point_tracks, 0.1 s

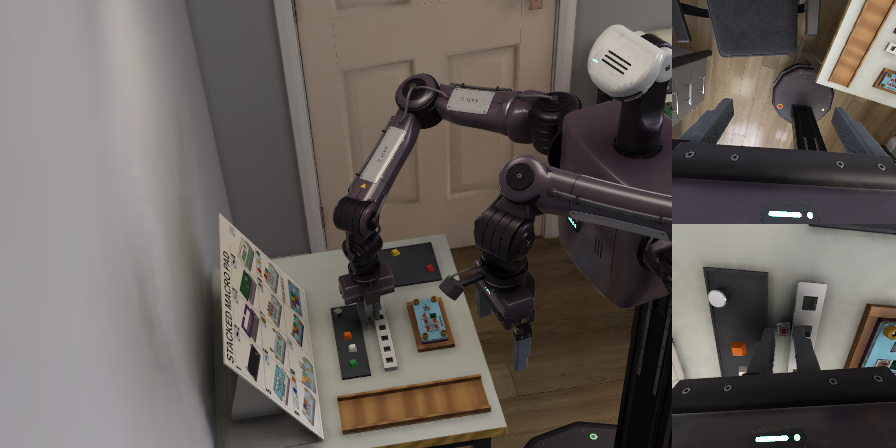R 74 202 2081, 9 76 64, 95 -25 16, 20. L 255 171 1449, 9 76 65, -33 -59 74, 110. Base. Camera 1532, -9 -76 -65
0: (364.5, 275.2, 2.004)
1: (359.9, 316.9, 2.078)
2: (377.2, 312.0, 2.084)
10: (502.2, 277.7, 1.372)
11: (481.8, 306.3, 1.497)
12: (520.7, 363.4, 1.401)
base: (0.000, 0.000, 0.000)

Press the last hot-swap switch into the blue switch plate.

0: (364.6, 275.1, 2.004)
1: (364.2, 315.7, 2.079)
2: (372.9, 313.2, 2.082)
10: (502.2, 277.8, 1.372)
11: (481.9, 306.2, 1.497)
12: (520.7, 363.4, 1.401)
